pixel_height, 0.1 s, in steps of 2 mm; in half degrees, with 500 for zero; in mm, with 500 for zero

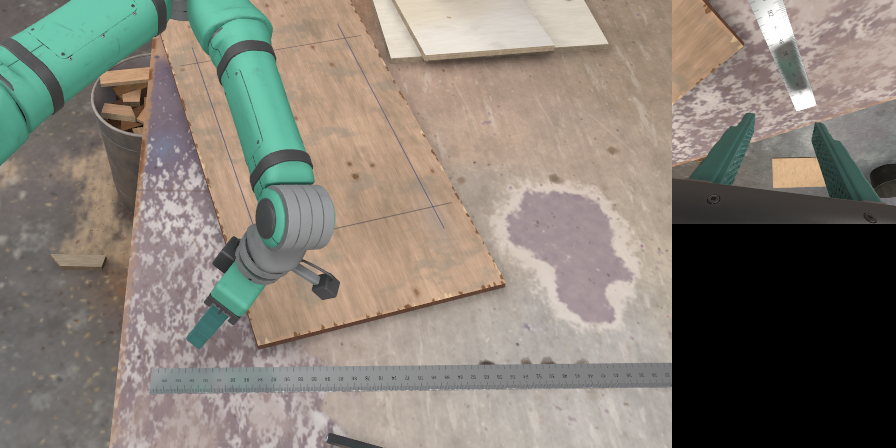R -120 983 640, -41 91 9, -43 -10 -90, 66. Camera 1923, 4 77 64, 100 -5 0

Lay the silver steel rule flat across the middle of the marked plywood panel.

R194332457505483506500
